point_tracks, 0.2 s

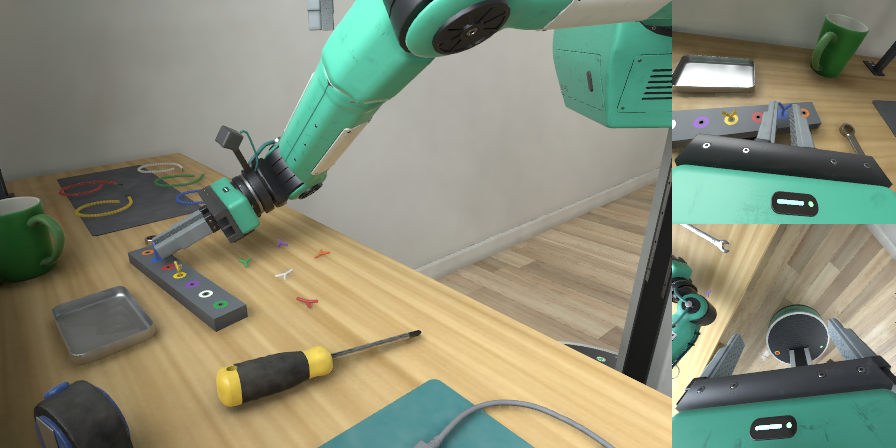R -24 -348 809, 4 93 37, 16 -38 91, 110. L -230 28 627, -82 52 -22, -44 -33 84, 17. Camera 286, -4 -93 -37
0: (317.4, -57.7, 0.764)
1: (313.6, 21.3, 0.749)
2: (327.5, 22.6, 0.868)
10: (241.7, 198.1, 0.653)
11: (162.3, 238.6, 0.642)
12: (165.8, 248.7, 0.611)

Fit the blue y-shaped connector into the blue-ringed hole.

0: (317.5, -57.8, 0.764)
1: (313.6, 21.2, 0.749)
2: (327.5, 22.6, 0.868)
10: (241.9, 198.5, 0.654)
11: (162.8, 239.5, 0.641)
12: (166.0, 248.6, 0.614)
